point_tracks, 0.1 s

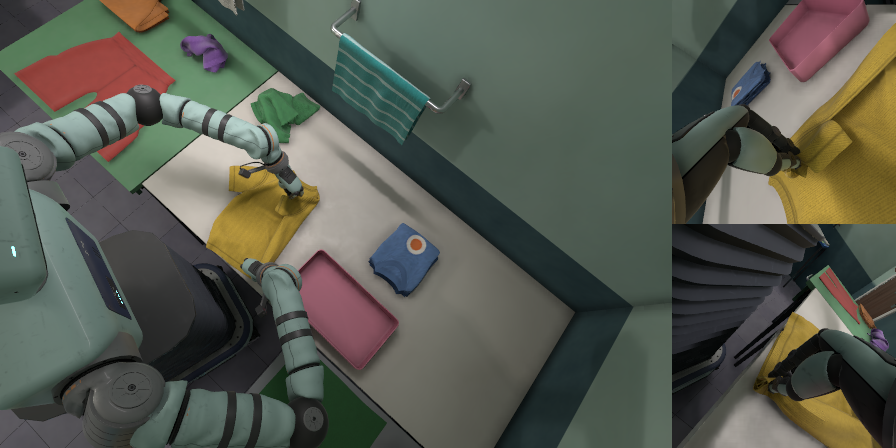R -223 138 1001, -10 31 95, -77 -62 12, 0, tips 11 33 105, 18 41 105, 3 41 105. L -127 -84 1042, -9 31 95, -82 -56 10, 0, tips 13 -33 105, 19 -41 105, 3 -39 104. Base. Camera 1037, 10 -31 -95
0: (248.6, 264.5, 0.887)
1: (256.7, 275.5, 1.000)
2: (251.3, 270.9, 1.002)
3: (0.011, 0.033, 0.105)
4: (0.018, 0.041, 0.105)
5: (0.003, 0.041, 0.105)
10: (289.4, 175.6, 0.928)
11: (287.8, 191.8, 1.043)
12: (293.4, 195.6, 1.041)
13: (0.013, -0.033, 0.105)
14: (0.019, -0.041, 0.105)
15: (0.003, -0.039, 0.104)
base: (0.000, 0.000, 0.000)

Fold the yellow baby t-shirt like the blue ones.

0: (248.3, 264.1, 0.889)
1: (256.5, 275.1, 1.001)
2: (251.0, 270.5, 1.004)
3: (0.018, 0.070, 0.082)
4: (0.015, 0.017, 0.091)
5: (0.004, 0.030, 0.098)
10: (285.0, 175.2, 0.941)
11: (283.5, 191.2, 1.056)
12: (289.2, 194.8, 1.054)
13: (0.018, -0.071, 0.082)
14: (0.013, -0.016, 0.090)
15: (0.005, -0.029, 0.098)
